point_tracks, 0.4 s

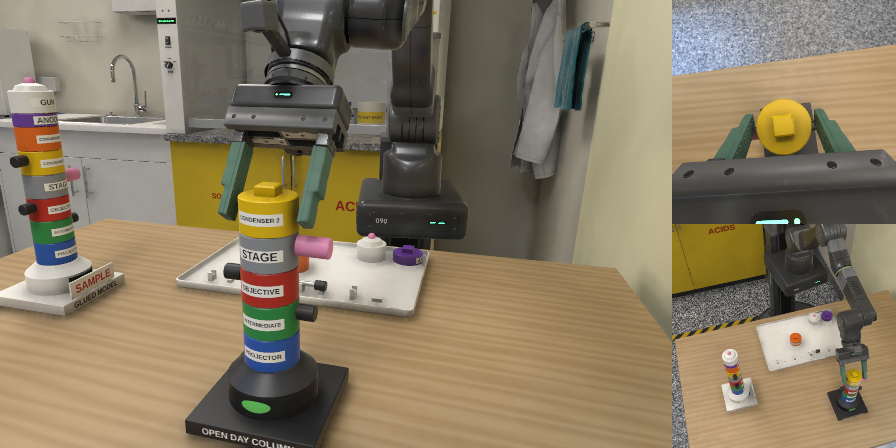R -63 -13 452, -18 94 -28, -95 -10 29, 68. Base. Camera 331, 1 -96 -28
0: (293.6, 95.7, 0.486)
1: (311.4, 212.8, 0.439)
2: (224.3, 204.4, 0.465)
base: (0.000, 0.000, 0.000)

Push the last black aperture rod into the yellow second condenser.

0: (297.1, 49.8, 0.484)
1: (315.6, 162.4, 0.437)
2: (228.1, 156.9, 0.463)
